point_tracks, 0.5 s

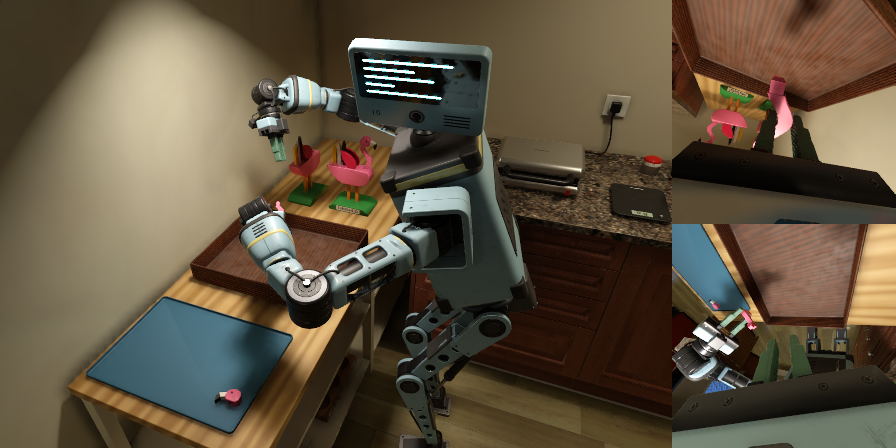R -175 -211 1482, 23 97 6, 41 -15 90, 17. L -192 6 1393, 5 15 99, -100 -2 5, 21. Base. Camera 1010, -3 -83 -56
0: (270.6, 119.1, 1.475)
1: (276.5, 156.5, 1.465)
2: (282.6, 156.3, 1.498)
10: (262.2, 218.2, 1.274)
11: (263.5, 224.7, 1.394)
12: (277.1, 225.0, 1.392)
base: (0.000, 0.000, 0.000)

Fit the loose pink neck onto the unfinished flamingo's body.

0: (267.7, 143.4, 1.438)
1: (276.5, 179.6, 1.409)
2: (278.6, 181.6, 1.446)
10: (266.1, 208.0, 1.292)
11: (270.5, 212.7, 1.412)
12: (277.1, 212.6, 1.411)
